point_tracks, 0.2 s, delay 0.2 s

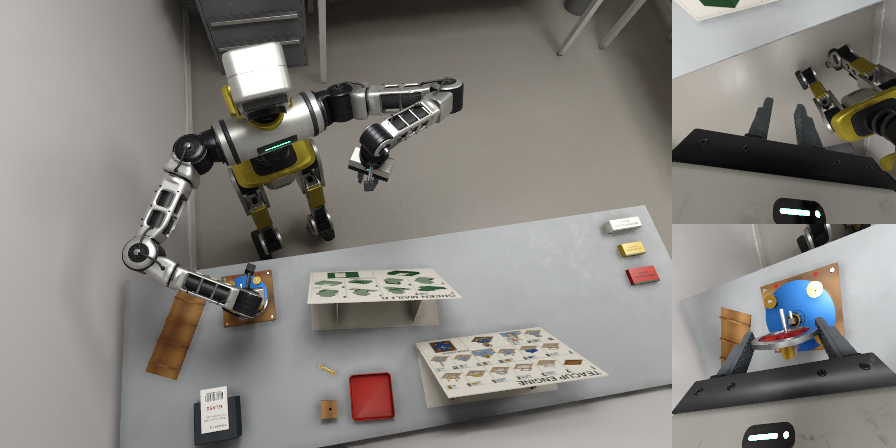R -289 213 1194, -31 6 95, 95 -6 32, 83. L 91 -122 1124, -1 36 93, -93 -35 12, 31. Base. Camera 1329, 2 -36 -93
0: (243.6, 298.2, 1.080)
1: (222.3, 295.2, 1.177)
2: (257.0, 291.4, 1.210)
10: (371.1, 158.5, 1.012)
11: (358.6, 177.2, 1.127)
12: (375.3, 183.1, 1.121)
base: (0.000, 0.000, 0.000)

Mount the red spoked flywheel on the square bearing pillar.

0: (243.7, 300.2, 1.078)
1: (224.1, 296.9, 1.177)
2: (255.4, 293.4, 1.206)
